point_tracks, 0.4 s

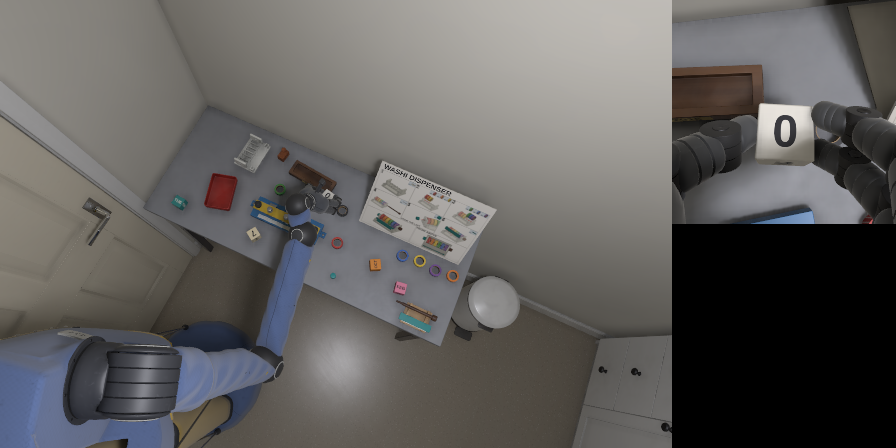R -34 -102 1567, 33 -17 93, 79 59 -17, 34, tips 0 -28 176, 15 29 178, -15 29 178. Base. Camera 1593, 3 -29 -96
0: (313.8, 199.1, 1.455)
1: (320.0, 191.2, 1.572)
2: (331.6, 199.7, 1.562)
3: (0.000, -0.028, 0.176)
4: (0.015, 0.029, 0.178)
5: (-0.015, 0.029, 0.178)
base: (0.000, 0.000, 0.000)

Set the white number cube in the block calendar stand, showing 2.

0: (300.9, 172.7, 1.479)
1: (307.6, 168.1, 1.595)
2: (316.3, 173.4, 1.589)
3: (0.000, -0.012, 0.171)
4: (0.015, 0.015, 0.174)
5: (-0.015, 0.015, 0.174)
